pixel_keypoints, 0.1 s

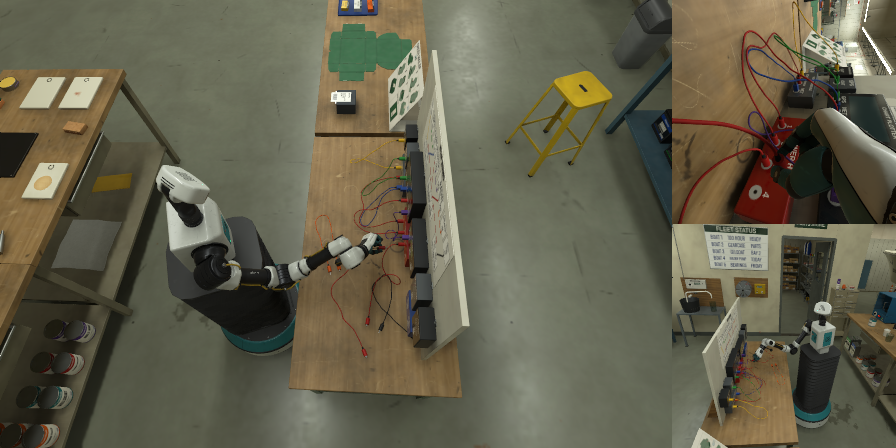R 191 102 1565, 74 29 61, -1 -90 44, 3, tips 15 34 123, 16 58 125, 6 45 63, -10 43 55, -22 42 51. Base. Camera 1562, -5 -47 -88

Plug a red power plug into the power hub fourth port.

R529527514548541513547538509t505532484i506468482m500500500r500500500l501500500 B500500500
